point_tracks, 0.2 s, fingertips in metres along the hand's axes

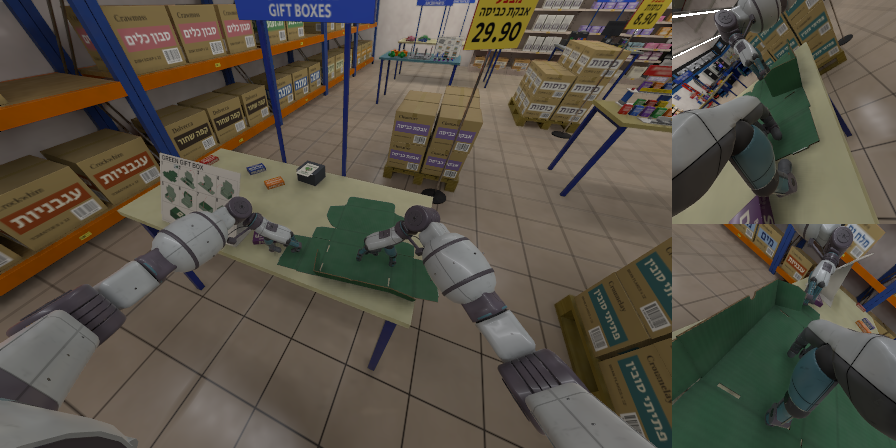R 148 139 849, 0 70 72, -98 -13 14, 70, tips 20 -4 153, 19 119 154, 9 54 92. L -198 109 905, 14 63 76, -99 2 16, 23, tips 24 -28 133, 25 -89 135, 9 -54 93. Base. Head 8 45. Camera 1499, 0 -71 -71
0: (378.4, 239.4, 0.763)
1: (386.1, 261.7, 0.843)
2: (362.3, 257.9, 0.855)
3 thumb: (0.020, -0.004, 0.153)
4 index: (0.019, 0.119, 0.154)
5 middle: (0.009, 0.054, 0.092)
10: (276.0, 232.3, 0.813)
11: (281.0, 250.1, 0.909)
12: (291.2, 250.1, 0.901)
13 thumb: (0.024, -0.028, 0.133)
14 index: (0.025, -0.089, 0.135)
15 middle: (0.009, -0.054, 0.093)
base: (0.000, 0.000, 0.000)
head: (0.140, 0.785)

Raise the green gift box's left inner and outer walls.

0: (378.2, 242.5, 0.773)
1: (385.5, 264.4, 0.852)
2: (362.9, 260.9, 0.864)
3 thumb: (0.022, -0.001, 0.153)
4 index: (0.021, 0.116, 0.155)
5 middle: (0.009, 0.054, 0.091)
10: (277.2, 234.0, 0.821)
11: (281.9, 251.4, 0.916)
12: (292.1, 251.4, 0.909)
